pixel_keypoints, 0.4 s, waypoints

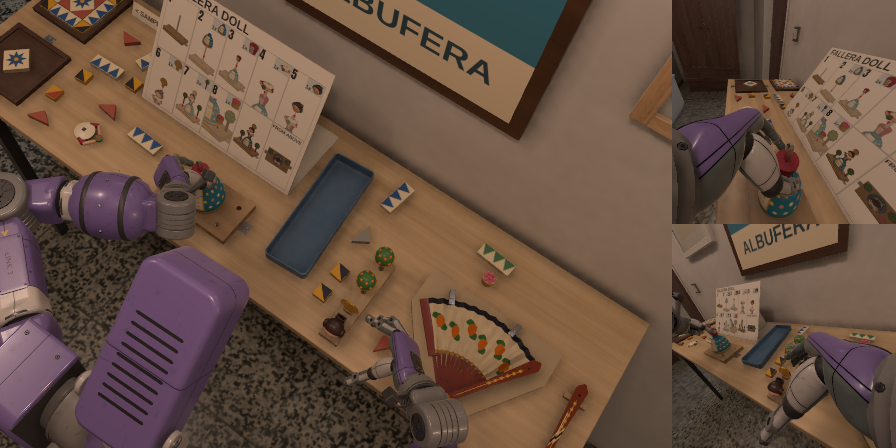R 46 221 1269, -70 8 71, 35 -83 44, 96, tips 15 -12 123, 21 106 124, 4 106 125, -13 107 122. L -272 -104 1446, 38 -8 92, 77 59 -26, 30, tips 15 -15 124, 15 -77 125, 7 -44 67, -10 -41 60. Base. Camera 1383, 6 -45 -89

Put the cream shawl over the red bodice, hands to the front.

R578693500t500500500 L320422486367433487346409488t500500500i500498500m499500507r500501506 B500500500
